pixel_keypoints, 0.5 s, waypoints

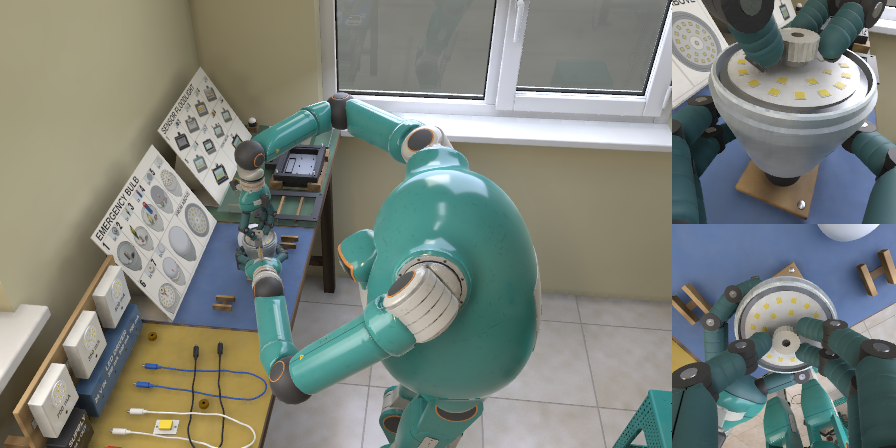R -201 20 1750, 1 78 63, 62 -50 60, 18, tips 0 -18 145, 12 18 146, -12 16 146. L -202 71 1791, -19 -37 91, 98 -15 14, 70, tips 0 47 145, 12 -41 147, -12 -38 146. Base. Camera 1244, -2 -79 -62

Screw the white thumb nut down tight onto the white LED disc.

R419454500425516500421505499t500500500i500500500m500500500 L428568500437536499410542500t500483499i500517498m500512498
